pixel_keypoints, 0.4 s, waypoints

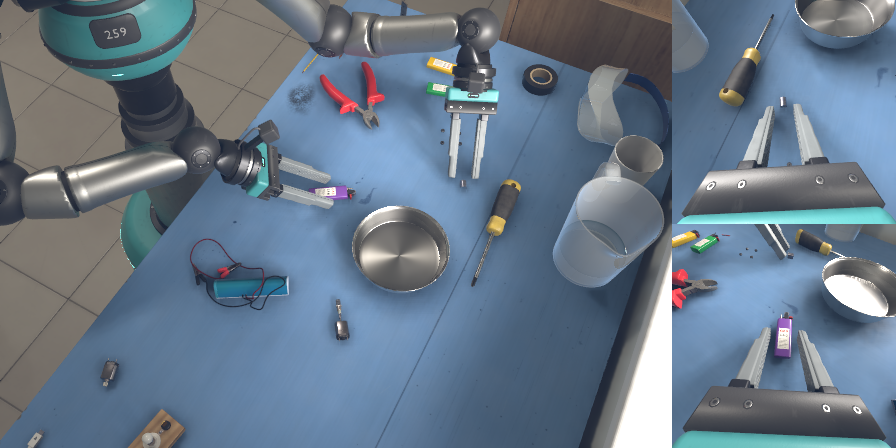R -21 -57 1040, 81 23 54, 10 86 -50, 40. L 218 -91 1061, -4 96 29, -100 -6 4, 28. Camera 885, -1 -51 -86

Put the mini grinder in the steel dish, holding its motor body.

R403393446469405450471450448 L634273449610385451645387450
